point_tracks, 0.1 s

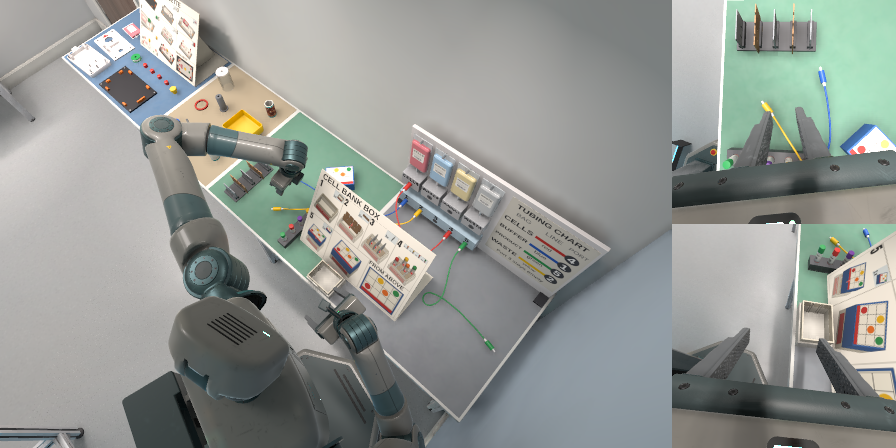R -37 237 1215, -35 -7 93, 71 -67 22, 104. L -174 -125 1397, -22 25 94, 55 -76 33, 36. Camera 2148, -8 -45 -89
0: (337.0, 315.6, 1.103)
1: (307.0, 319.7, 1.202)
2: (337.6, 289.3, 1.229)
10: (287.1, 172.7, 1.284)
11: (287.9, 179.6, 1.406)
12: (277.9, 191.9, 1.387)

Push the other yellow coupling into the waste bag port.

0: (337.1, 315.6, 1.103)
1: (307.0, 319.7, 1.202)
2: (337.6, 289.2, 1.229)
10: (281.9, 184.9, 1.317)
11: (281.5, 192.1, 1.438)
12: (273.8, 205.2, 1.417)
